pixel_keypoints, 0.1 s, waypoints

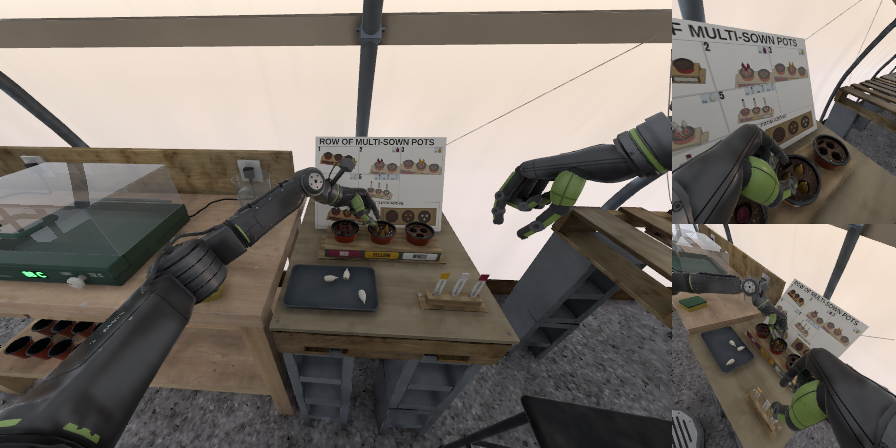R 281 -1 356, -26 85 47, -41 -53 74, 12, tips 15 28 125, 15 66 125, 6 44 74, -10 40 66, -21 39 59. L 110 -14 633, 64 74 19, -40 54 -74, 11, tips 16 -29 124, 15 -65 125, 6 -43 74, -10 -41 65, -21 -39 60. Base. Camera 461, 0 -81 -59

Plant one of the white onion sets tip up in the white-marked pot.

R653394602616501593605488580t500500499i500500500m500500500r500500499l499500500 L503416431530474427534464440t500500500i500500500m500500501r500501501l501500500 B500501500
